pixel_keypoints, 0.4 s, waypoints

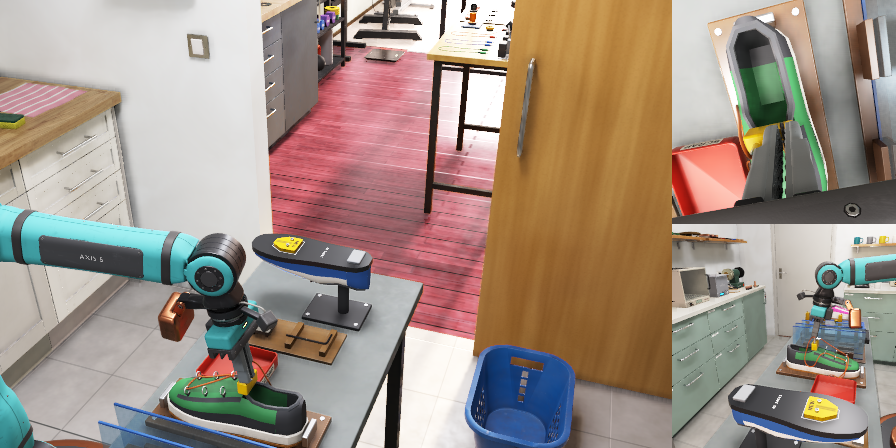R -159 265 1257, 16 89 44, -34 46 -82, 5. Camera 1851, 0 -87 -50

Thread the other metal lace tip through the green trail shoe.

R396641502417715505408735498
